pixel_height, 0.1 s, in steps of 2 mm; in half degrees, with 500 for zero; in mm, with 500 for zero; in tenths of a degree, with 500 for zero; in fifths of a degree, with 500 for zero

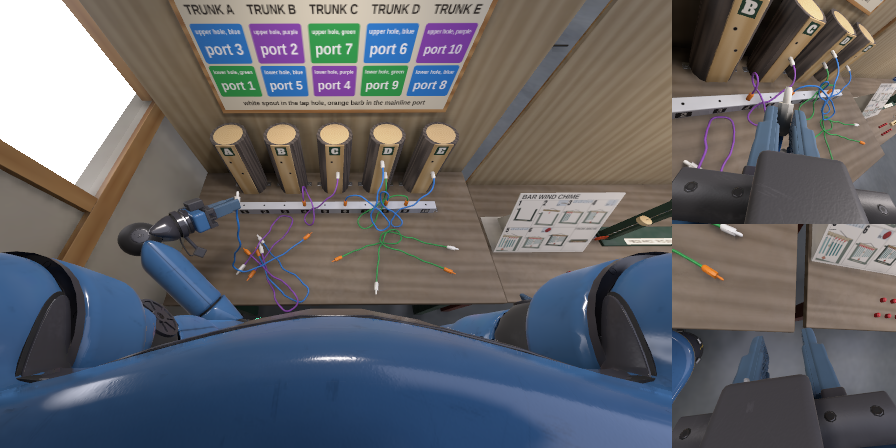R 549 645 113, 22 84 50, 91 -36 20, 36. L -298 549 358, 63 39 67, 77 -41 -48, 15. Base. Head 0 62. Camera 1738, 0 88 47, 100 0 0

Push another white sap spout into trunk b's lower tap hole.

L221194621520506500485 B500500500
